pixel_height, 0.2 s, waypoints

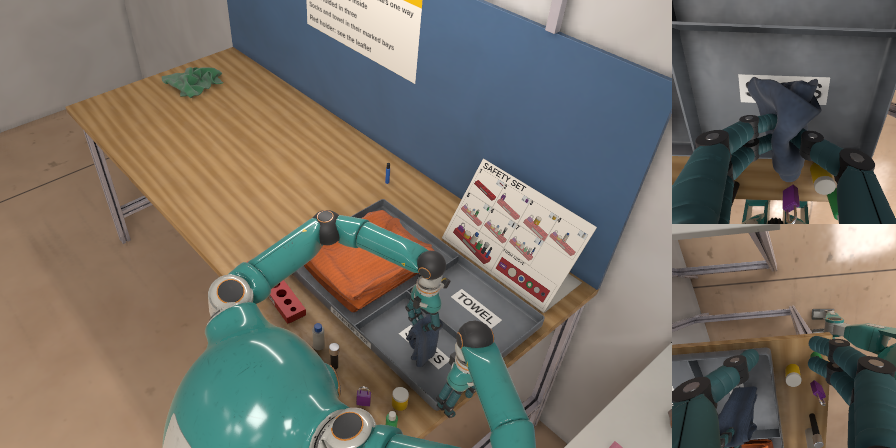R 272 1279 791, -1 100 1, -79 -1 -61, 50, tips 0 -34 146, 12 33 147, -12 32 147. L 225 1364 1078, 0 100 1, 62 1 -79, 8, tips 0 12 143, 12 -13 145, -12 -13 145. Base. Camera 1488, -1 68 74, 100 1 0

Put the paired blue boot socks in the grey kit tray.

R458400209500500500501t500500500i500500500m500500500 L423328113500500500492t500484492i500514494m500514494 B500500500
